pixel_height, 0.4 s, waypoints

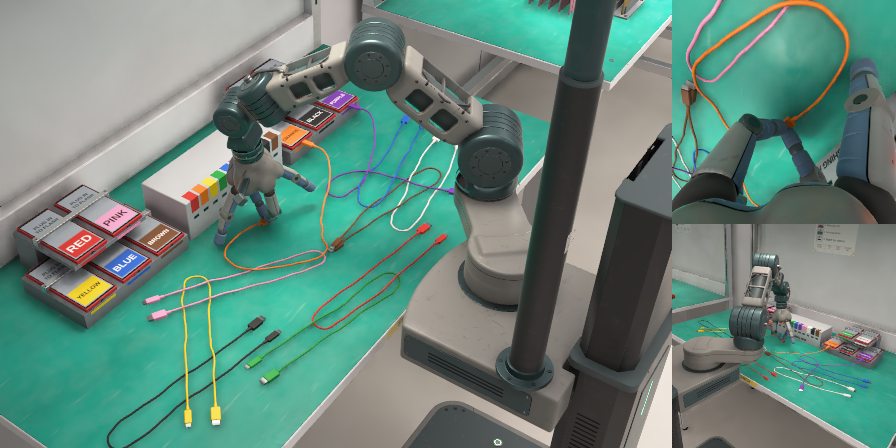R -142 1164 1417, 15 98 10, -57 0 82, 0, tips 0 -8 156, 110 0 149, 0 8 157, -107 0 151. Base. Camera 1201, 0 64 77, 100 0 0

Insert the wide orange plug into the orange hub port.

R247181118501435500500t500527481i495500503m500460465r507500503 B500500500
